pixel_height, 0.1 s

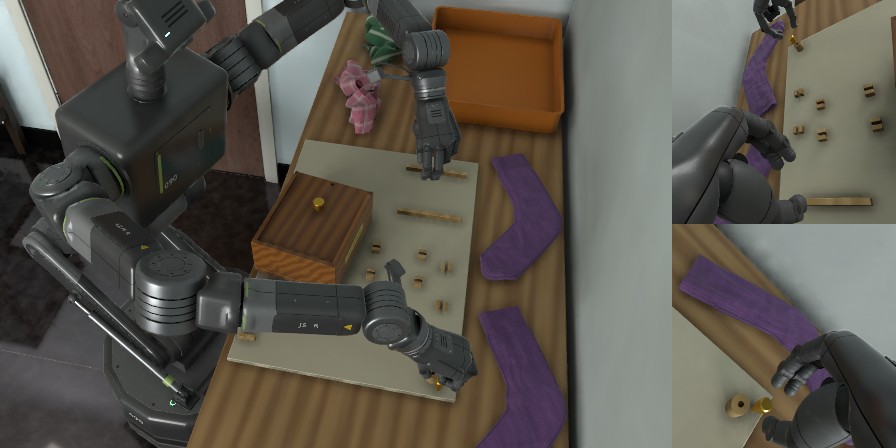R 172 1002 557, 0 100 0, 100 0 -3, 27, tips 15 26 125, 24 68 125, 6 68 125, -10 40 66, -21 39 59. L 173 913 963, 0 100 0, -22 0 98, 32, tips 15 -23 124, 24 -70 125, 7 -70 125, -10 -40 66, -21 -39 60. Camera 1074, 0 75 66, 100 0 0

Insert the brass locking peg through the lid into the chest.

R440372071500500500497t500504500i500498500m500498500r500500500l500500500 L423165161500500500501t500500500i500499500m500500500r500500500l500500500
